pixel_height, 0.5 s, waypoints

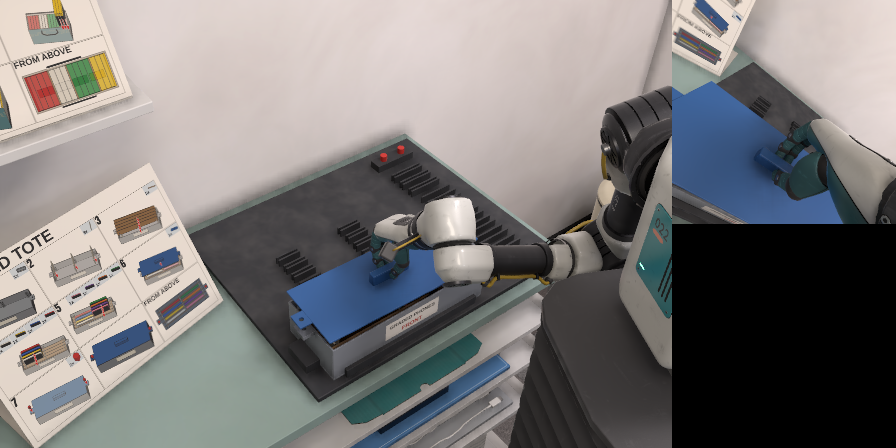R 85 972 970, -4 100 6, -57 -7 82, 10, tips 15 34 124, 23 60 125, 6 59 125, -11 43 56, -21 38 54. Base. Camera 1106, -1 67 75, 100 1 0

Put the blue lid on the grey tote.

R388271120499497499490t502525490i499489496m499487494r500500499l501501500 B500500500
